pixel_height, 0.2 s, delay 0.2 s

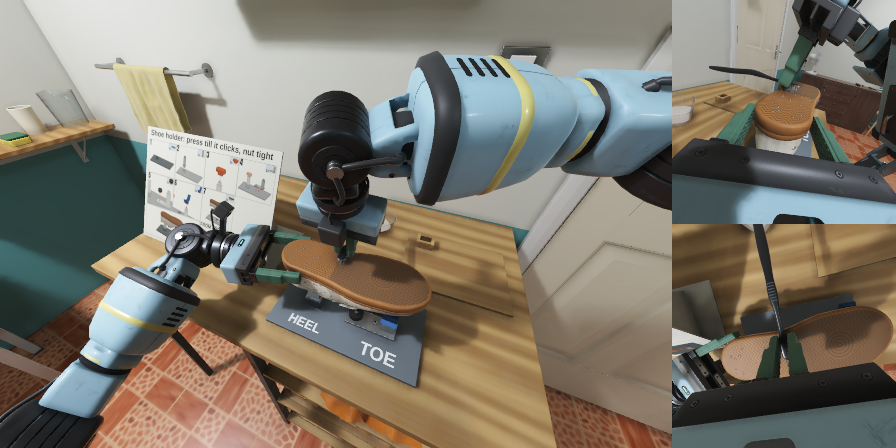R 15 287 285, 7 96 26, 92 3 -38, 12. L -66 325 295, 99 1 -14, -14 2 -99, 76. Base. Camera 466, 0 64 77, 100 0 0

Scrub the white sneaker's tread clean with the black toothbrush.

R344246179500500500488 L299257140500500500490 B500500500
